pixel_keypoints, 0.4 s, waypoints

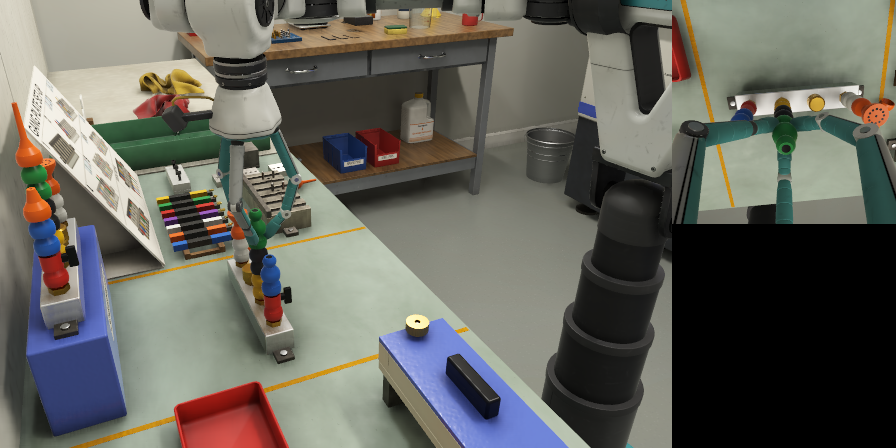R -106 12 762, 1 86 50, 20 -50 85, 13, tips 0 -12 197, 11 7 198, -11 7 198. Base. Camera 510, -1 -88 -47

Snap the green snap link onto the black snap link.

R413405511416540505426515516t500522491i470481484m530482485 B500500500
